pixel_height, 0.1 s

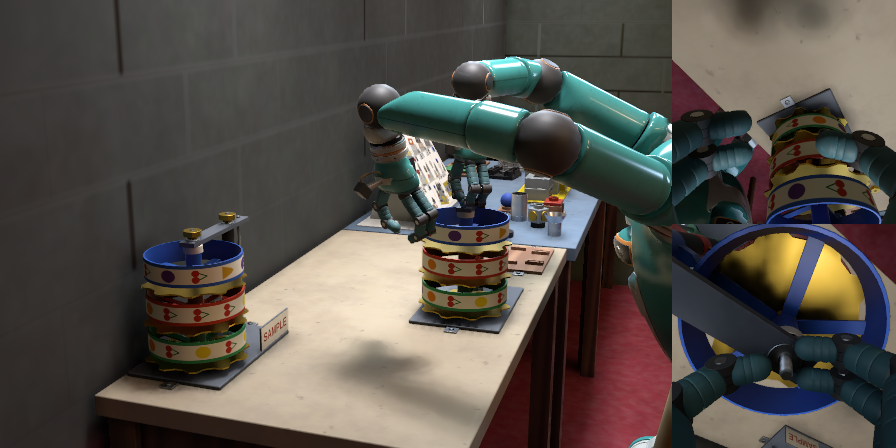R 241 381 1647, -3 100 -2, 31 -1 -95, 15, tips 0 -17 129, 12 15 130, -12 15 130. L 118 393 1478, 21 96 16, -58 0 81, 41, tips 0 29 130, 12 -28 131, -12 -28 131. Base. Camera 597, 0 24 97, 100 1 0

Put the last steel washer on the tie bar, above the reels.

R465205217500500500505t500496500i500503500m500503500 L406235204500500500501t500500500i500500500m500499500 B500500500
